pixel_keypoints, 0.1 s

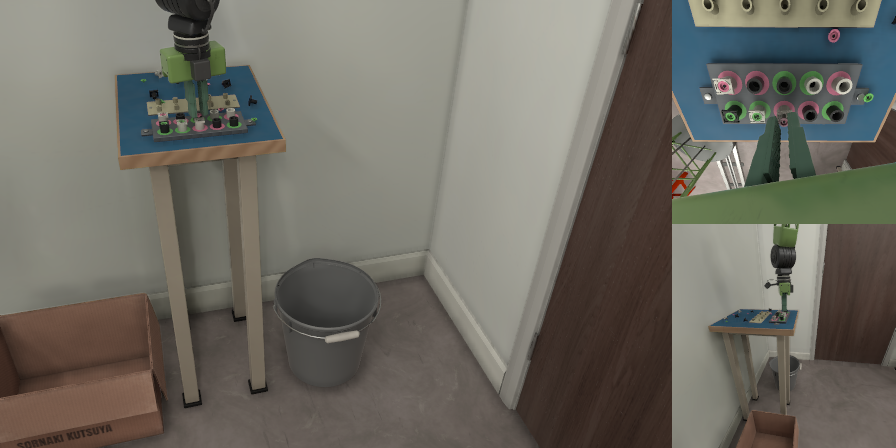R -270 -212 1253, -4 81 58, 85 -28 44, 12. Camera 1401, 4 -81 -58

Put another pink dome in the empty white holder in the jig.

R357254502357343502369339500
